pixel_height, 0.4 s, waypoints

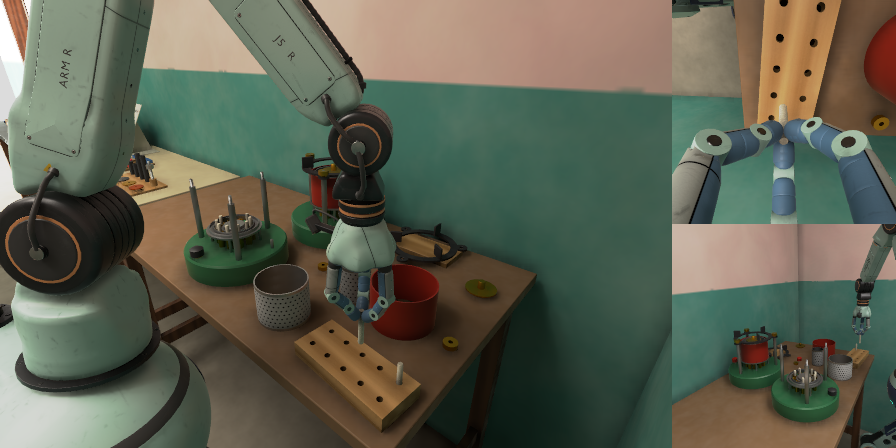R 31 349 443, 1 100 0, 94 -1 33, 3, tips 0 -10 145, 8 4 146, -9 5 146. Base. Camera 506, -1 43 90, 100 2 0

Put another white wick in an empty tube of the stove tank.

R317254175500512501497t500512493i482491488m518490488 B500500500
